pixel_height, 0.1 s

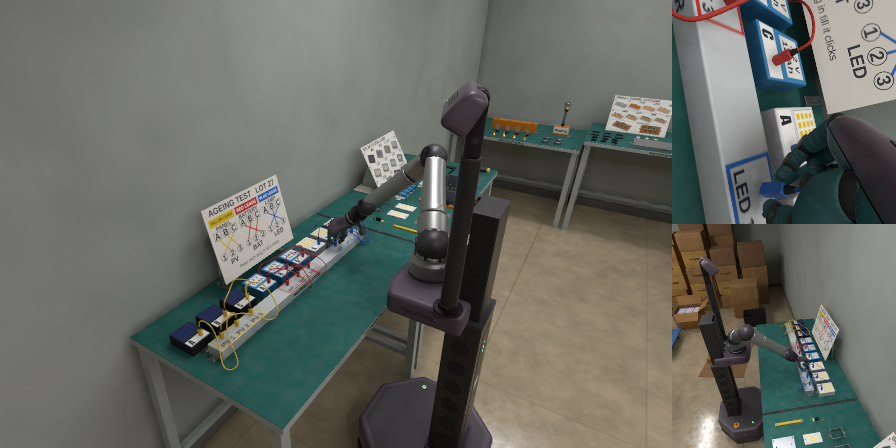R 2 974 1658, -7 93 37, -99 -2 -14, 9, tips 15 30 124, 16 64 125, 6 44 71, -10 41 62, -21 39 57. Base. Camera 1040, 0 47 88, 100 0 0

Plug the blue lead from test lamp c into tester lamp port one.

R335241068500500500504t500497500i499503500m500500503r500500502l500500502 B500500500
